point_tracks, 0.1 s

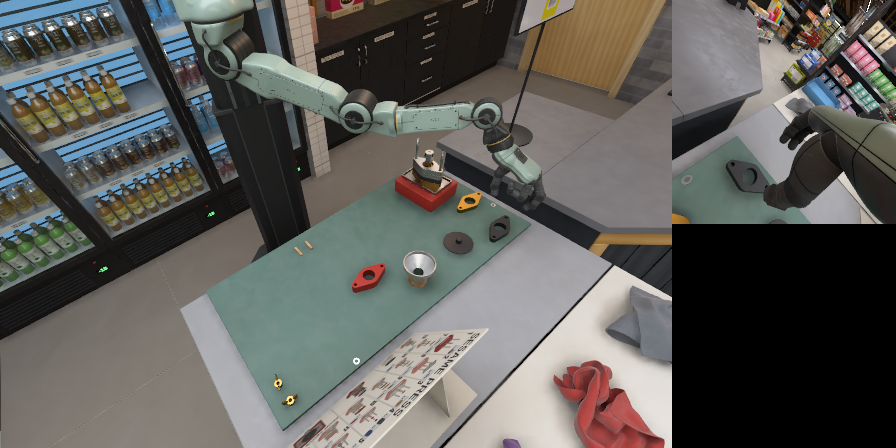R 506 -78 960, 5 73 69, 78 40 -49, 74, tips 19 10 149, 30 103 150, 8 102 150, -13 49 80. Base. Camera 1685, -10 -69 -72
0: (524.7, 160.4, 0.878)
1: (494.2, 190.2, 0.983)
2: (527.8, 202.0, 0.937)
3: (0.019, 0.010, 0.149)
4: (0.030, 0.103, 0.150)
5: (0.008, 0.102, 0.150)
6: (-0.013, 0.049, 0.080)
base: (0.000, 0.000, 0.000)

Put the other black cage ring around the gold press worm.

0: (521.8, 167.2, 0.894)
1: (492.1, 195.8, 0.999)
2: (525.1, 207.7, 0.954)
3: (0.019, 0.009, 0.149)
base: (0.000, 0.000, 0.001)
